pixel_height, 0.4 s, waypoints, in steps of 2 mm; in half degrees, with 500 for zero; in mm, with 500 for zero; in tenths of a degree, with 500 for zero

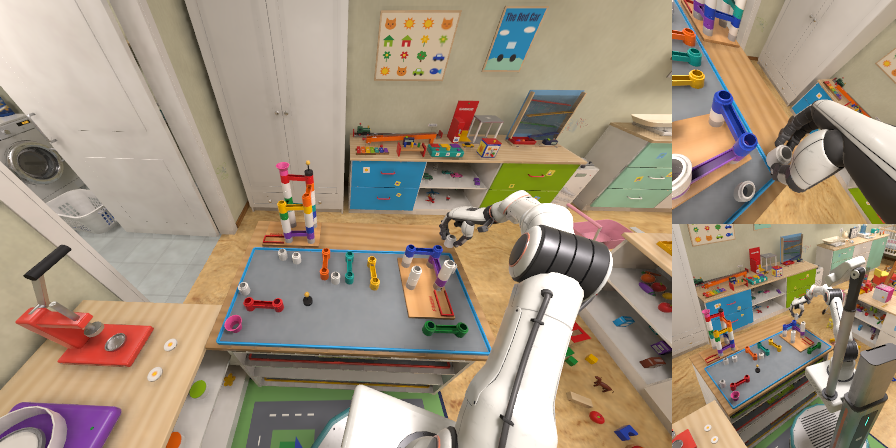R 480 698 666, 1 100 1, -47 -1 88, 29, tips 21 41 176, 34 92 178, 8 92 178, -14 60 80, -31 59 72. Base. Camera 1634, 0 68 74, 100 0 0

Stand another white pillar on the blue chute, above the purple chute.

R445235491499500500485t500511497i499495499m500493498r500500500l501499501 B500500500
